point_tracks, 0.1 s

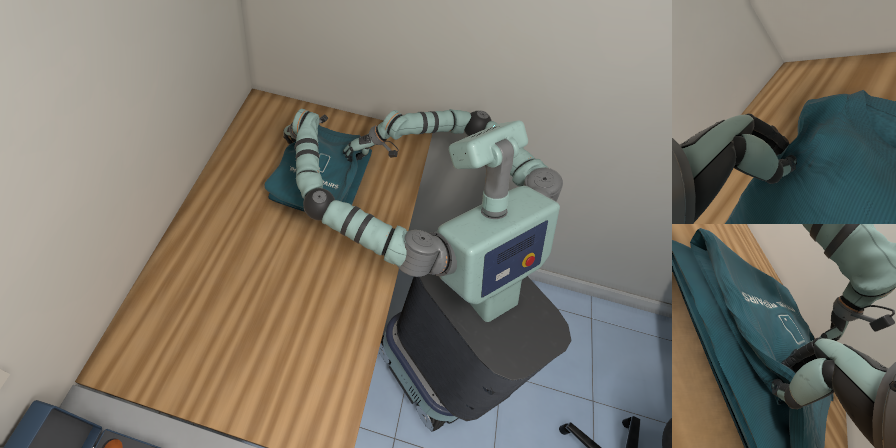R 64 -225 1602, -18 48 86, -98 -5 -17, 5, tips 14 35 100, 17 52 104, 4 54 104. L -137 -281 1626, 13 49 86, 78 48 -40, 4, tips 14 -36 101, 18 -50 103, 4 -53 104. Base. Camera 2061, 5 -55 -83
0: (361.3, 135.8, 1.499)
1: (357.0, 158.2, 1.605)
2: (350.0, 157.7, 1.600)
3: (0.014, 0.035, 0.100)
4: (0.017, 0.052, 0.104)
5: (0.004, 0.054, 0.104)
10: (288.5, 119.6, 1.522)
11: (298.6, 144.3, 1.621)
12: (293.6, 141.5, 1.631)
13: (0.014, -0.036, 0.101)
14: (0.018, -0.050, 0.103)
15: (0.004, -0.053, 0.104)
base: (0.000, 0.000, 0.000)

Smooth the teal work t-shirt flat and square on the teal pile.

0: (360.5, 135.9, 1.500)
1: (355.6, 158.2, 1.605)
2: (350.0, 157.8, 1.601)
3: (0.014, 0.042, 0.098)
4: (0.017, 0.044, 0.102)
5: (0.004, 0.050, 0.103)
10: (288.9, 119.9, 1.522)
11: (298.6, 144.5, 1.621)
12: (294.3, 142.0, 1.629)
13: (0.015, -0.045, 0.098)
14: (0.017, -0.044, 0.101)
15: (0.004, -0.050, 0.103)
